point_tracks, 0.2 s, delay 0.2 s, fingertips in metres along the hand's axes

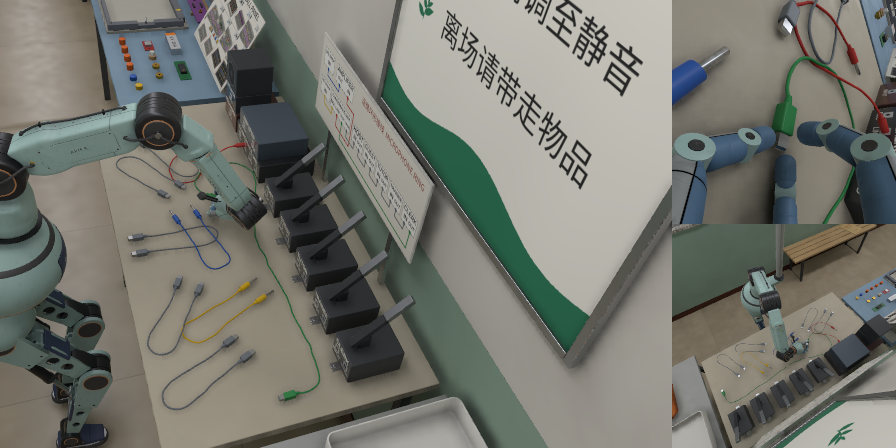R -340 -71 1968, -45 -15 88, 68 -70 23, 21, tips 0 -16 144, 18 10 146, -15 10 145. Base. Camera 1358, 13 -72 -69
0: (231.5, 204.1, 1.862)
1: (213.5, 203.6, 1.963)
2: (223.6, 194.0, 1.972)
3 thumb: (0.000, -0.016, 0.144)
4 index: (0.018, 0.010, 0.146)
5 middle: (-0.015, 0.010, 0.145)
base: (0.000, 0.000, 0.000)

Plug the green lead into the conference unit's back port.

0: (230.4, 199.9, 1.856)
1: (212.1, 200.2, 1.957)
2: (223.8, 189.2, 1.967)
3 thumb: (0.000, -0.021, 0.146)
5 middle: (-0.019, 0.011, 0.146)
